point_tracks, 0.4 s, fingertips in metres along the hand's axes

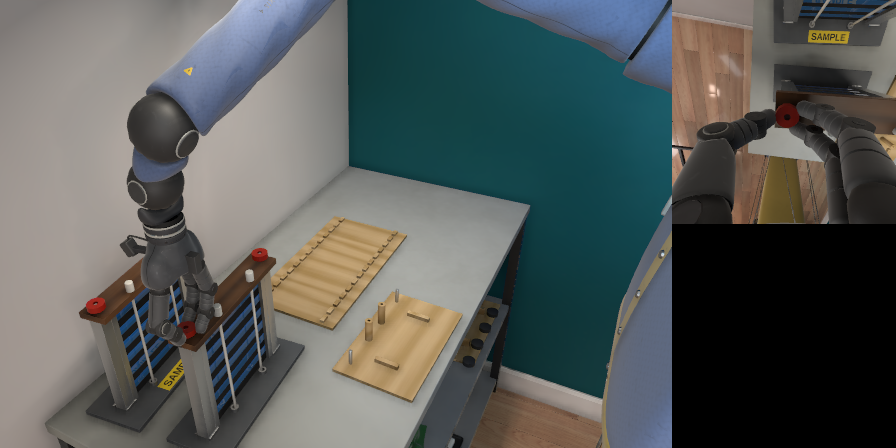R -245 168 954, 3 86 51, 40 -48 78, 20, tips 0 -21 176, 15 25 178, -15 18 178. Base. Camera 907, -2 -86 -52
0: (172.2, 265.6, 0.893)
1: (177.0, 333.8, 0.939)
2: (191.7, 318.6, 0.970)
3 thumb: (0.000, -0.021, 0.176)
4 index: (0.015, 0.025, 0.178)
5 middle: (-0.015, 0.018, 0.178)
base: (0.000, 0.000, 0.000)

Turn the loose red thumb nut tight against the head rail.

0: (170.6, 264.3, 0.895)
1: (174.9, 326.4, 0.954)
2: (190.6, 323.1, 0.960)
3 thumb: (0.000, -0.013, 0.173)
4 index: (0.015, 0.021, 0.177)
5 middle: (-0.015, 0.013, 0.176)
